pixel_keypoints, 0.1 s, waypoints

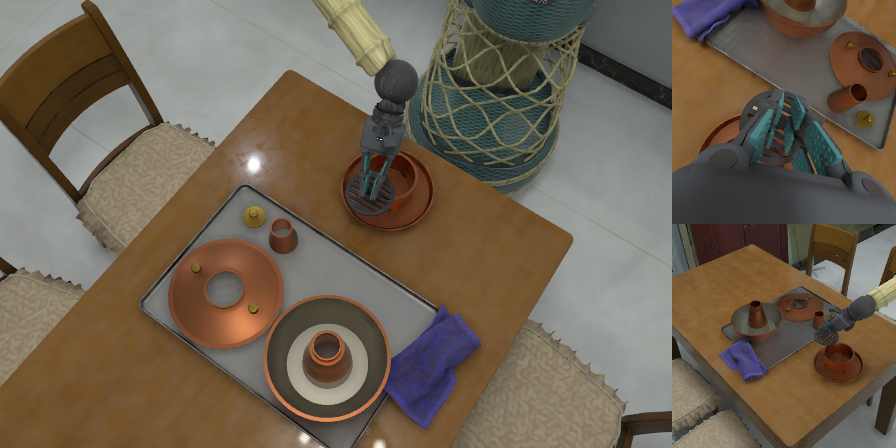R 73 -79 1388, -20 87 44, -95 -28 13, 13. Camera 2181, 0 -41 -91

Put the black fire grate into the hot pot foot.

R562338523554418523545414521
